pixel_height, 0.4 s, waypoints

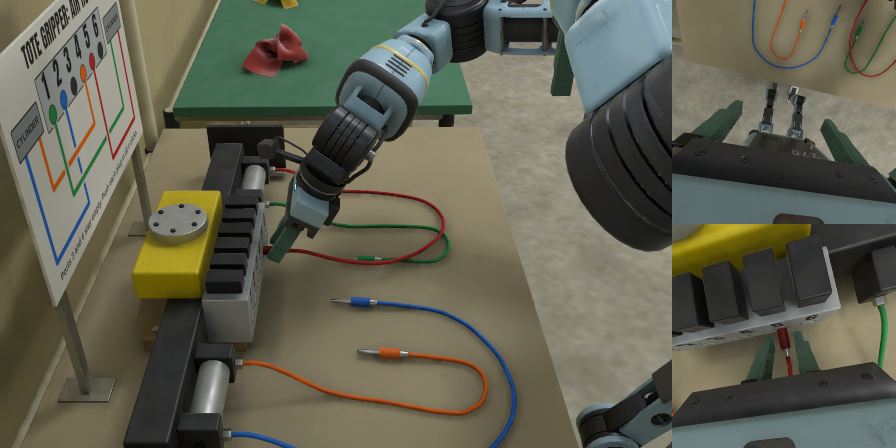R -98 654 885, -50 87 1, 2 0 100, 28. L 239 335 682, 0 100 0, 2 0 100, 110. Camera 713, -1 57 82, 100 2 0

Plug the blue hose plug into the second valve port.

R297231093500502500500 L575108377
